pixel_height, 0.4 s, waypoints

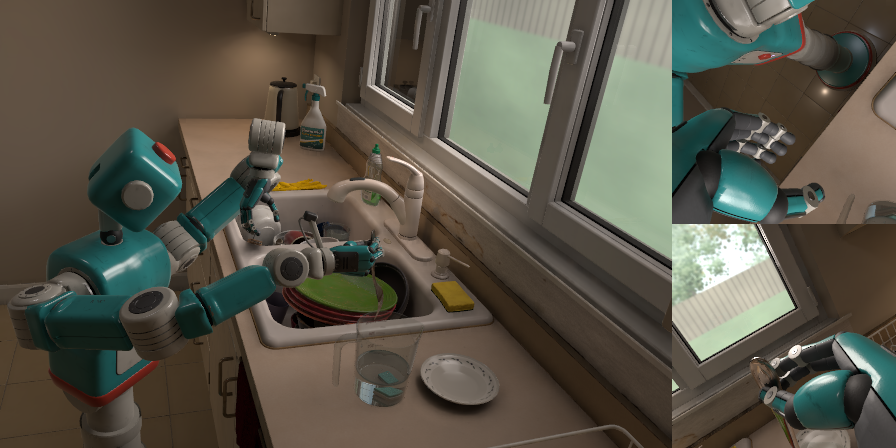R 101 435 890, 49 7 87, 87 -12 -48, 0, tips 10 26 82, 16 36 83, 4 35 82, -7 28 37, -14 28 34. L -87 474 1016, 52 85 -1, 81 -49 33, 32, tips 10 -10 82, 14 -52 83, 2 -52 83, -8 -52 80, -18 -54 72. Camera 768, 4 41 91, 100 -9 0

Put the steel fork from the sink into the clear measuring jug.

R373270279499504513500t502520490i497491496m500491495r500500500l500500500 L265223294500500500499t500500500i500500499r500500500l500501501
